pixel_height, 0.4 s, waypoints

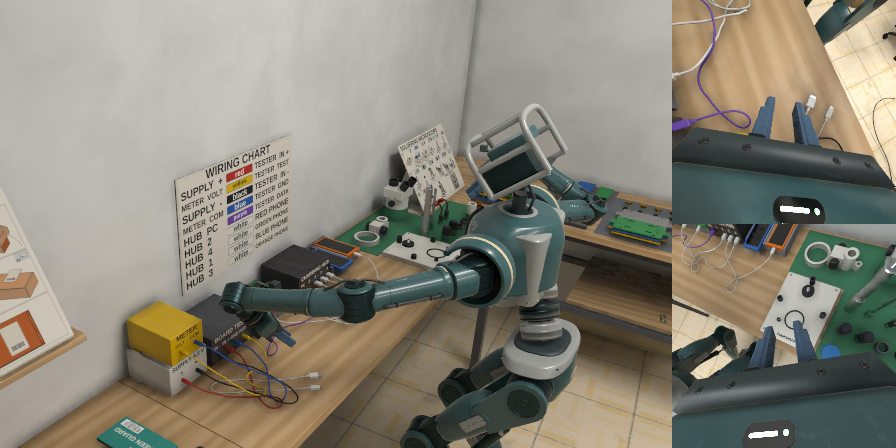R 491 828 2045, -67 74 -5, -7 1 100, 26. L -83 996 1410, 61 74 29, 43 -1 -90, 26. Base. Camera 1087, 2 43 90, 100 -4 0

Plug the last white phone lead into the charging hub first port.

R470192259 L293354067499527500500 B500500500
